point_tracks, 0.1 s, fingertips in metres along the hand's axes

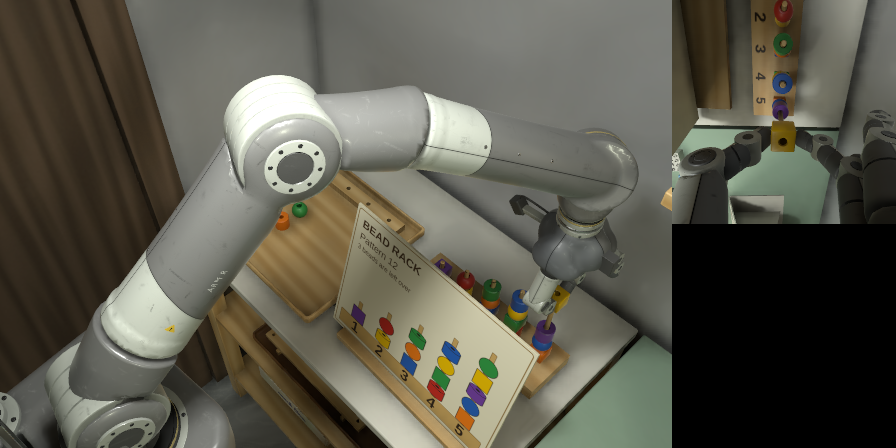R 334 104 1075, 9 61 79, 75 -56 35, 23, tips 0 -25 175, 30 102 174, 0 21 178, -30 95 176. Base. Camera 1116, -5 -64 -77
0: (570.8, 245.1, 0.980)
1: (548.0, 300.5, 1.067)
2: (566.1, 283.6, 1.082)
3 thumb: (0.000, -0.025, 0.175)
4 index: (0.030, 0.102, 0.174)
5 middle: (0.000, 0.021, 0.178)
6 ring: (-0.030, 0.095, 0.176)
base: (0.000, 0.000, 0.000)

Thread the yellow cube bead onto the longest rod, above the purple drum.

0: (569.2, 251.3, 0.989)
1: (549.7, 302.8, 1.078)
2: (561.6, 291.7, 1.088)
3 thumb: (0.000, -0.016, 0.173)
4 index: (0.030, 0.109, 0.170)
5 middle: (0.000, 0.007, 0.172)
